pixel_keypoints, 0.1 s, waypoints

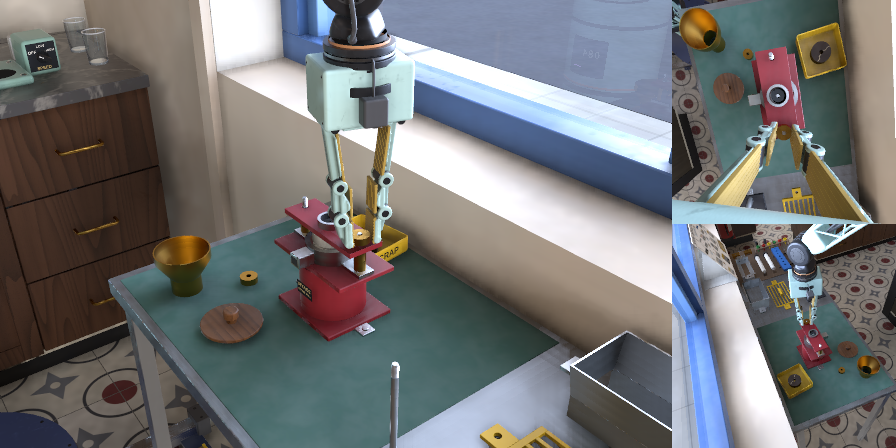R 33 2 1008, 2 87 49, 95 -17 27, 27. Base. Camera 677, -2 -87 -49

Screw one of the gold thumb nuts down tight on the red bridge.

R522382499516501504529500495 B500500500
